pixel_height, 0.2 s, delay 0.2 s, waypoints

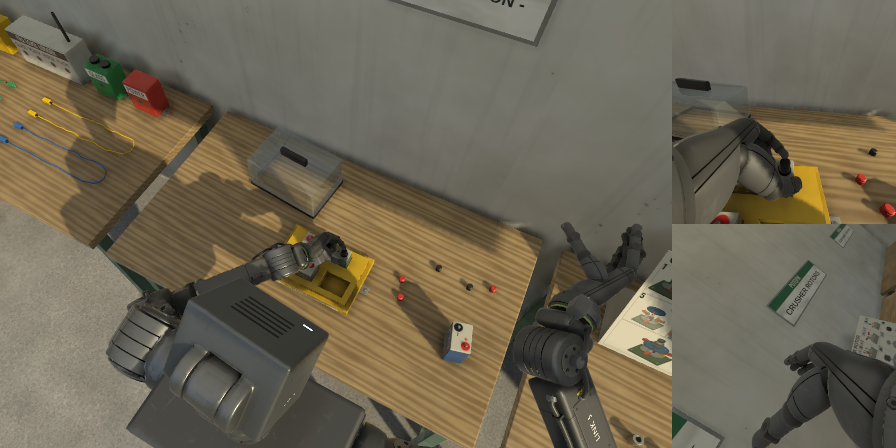R 384 586 331, 3 -13 99, 100 4 -2, 81, tips 13 -10 103, 18 89 104, 3 90 105, -11 90 102, -24 88 86. L 16 1081 542, 69 72 -8, -11 0 -99, 16, tips 13 -19 105, 13 -59 105, 5 -37 62, -8 -34 55, -18 -33 50. Base. Camera 1187, 0 86 50, 100 0 0

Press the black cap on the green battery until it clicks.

R601229602500500500500 L341255097500500500501t500500500i499500500m500500499r500500499l500500498 B500500500
